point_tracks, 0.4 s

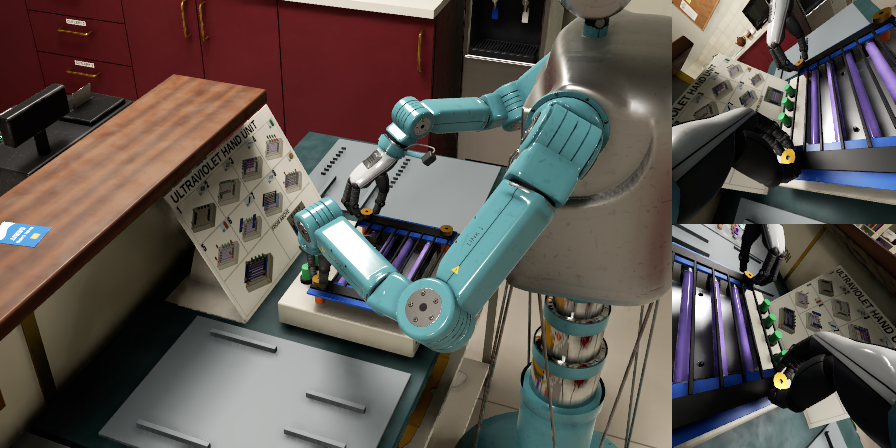R 68 -28 1745, 3 82 57, -95 21 -25, 23, tips 14 29 124, 24 67 125, 7 67 125. L -30 102 1554, 2 84 55, 22 53 -82, 22, tips 16 -30 124, 24 -66 125, 6 -68 125. Base. Camera 1070, -2 -83 -56
0: (366.8, 161.4, 1.676)
1: (376.6, 207.9, 1.750)
2: (357.6, 212.0, 1.740)
3: (0.014, 0.029, 0.124)
4: (0.024, 0.067, 0.125)
5: (0.007, 0.067, 0.125)
10: (317.4, 223.9, 1.488)
11: (321.4, 283.2, 1.537)
12: (317.0, 270.2, 1.571)
13: (0.016, -0.030, 0.124)
14: (0.024, -0.066, 0.125)
15: (0.006, -0.068, 0.125)
base: (0.000, 0.000, 0.000)

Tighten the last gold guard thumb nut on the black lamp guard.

0: (366.1, 160.6, 1.678)
1: (369.1, 204.3, 1.762)
2: (363.3, 214.8, 1.729)
4: (0.025, 0.066, 0.124)
5: (0.007, 0.067, 0.124)
10: (317.4, 223.7, 1.488)
11: (329.2, 278.7, 1.547)
12: (310.1, 273.6, 1.562)
13: (0.017, -0.030, 0.124)
15: (0.006, -0.066, 0.125)
